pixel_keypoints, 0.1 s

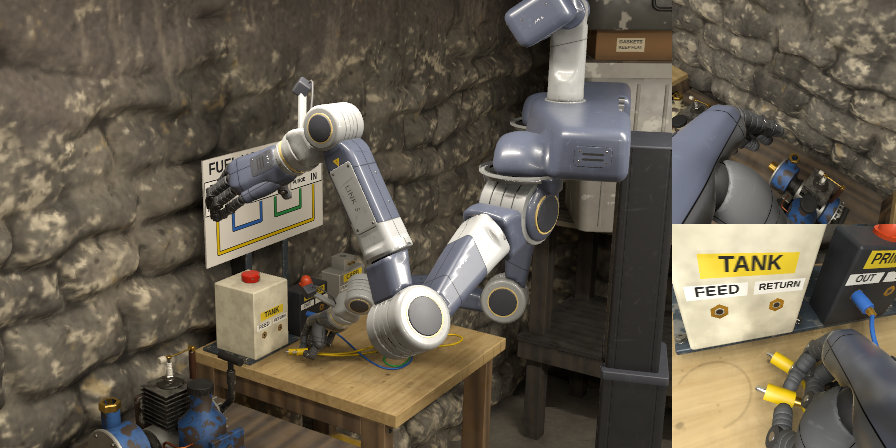R -72 299 2176, -40 90 15, -26 -27 93, 2, tips 17 35 105, 18 62 107, 6 43 66, -10 41 59, -21 41 53. L -138 -44 1560, -10 48 87, 98 -9 17, 96, tips 15 12 123, 21 -106 124, 4 -106 125, -13 -107 122, -28 -104 102. Base. Camera 907, 0 -96 -28

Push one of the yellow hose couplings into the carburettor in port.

R489620499468693500466688497t500502499i500498499m500501499r500501499l500500500 L416398500449453500378463500 B500500500
